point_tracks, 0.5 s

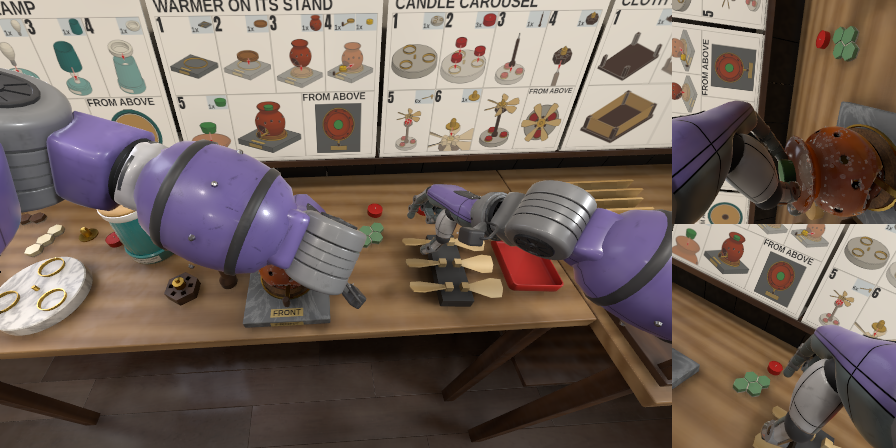R 151 11 535, -28 53 80, -19 -85 49, 39, tips 15 9 124, 14 84 126, 7 43 74, -10 40 66. L -92 24 510, -64 31 70, -32 72 -62, 15, tips 15 -26 124, 15 -67 126, 6 -45 63, -10 -42 56. Base. Head 0 48. Camera 738, 0 -67 -74
0: (458.7, 187.6, 0.439)
1: (423.4, 243.2, 0.520)
2: (412.6, 215.3, 0.549)
3: (0.015, 0.009, 0.124)
4: (0.014, 0.084, 0.126)
5: (0.007, 0.043, 0.074)
6: (-0.010, 0.040, 0.066)
10: (324.8, 213.9, 0.426)
11: (277.7, 244.7, 0.499)
12: (286.4, 229.8, 0.521)
13: (0.015, -0.026, 0.124)
14: (0.015, -0.067, 0.126)
15: (0.006, -0.045, 0.063)
16: (-0.010, -0.042, 0.056)
base: (0.000, 0.000, 0.000)
head: (0.000, 0.839)

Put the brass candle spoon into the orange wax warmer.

0: (458.8, 187.5, 0.439)
1: (423.5, 243.0, 0.520)
2: (412.7, 215.3, 0.549)
3: (0.015, 0.010, 0.124)
5: (0.007, 0.043, 0.073)
10: (324.3, 217.7, 0.432)
11: (279.6, 244.4, 0.510)
12: (284.6, 235.7, 0.522)
13: (0.016, -0.038, 0.121)
14: (0.017, -0.056, 0.123)
head: (-0.001, 0.840)
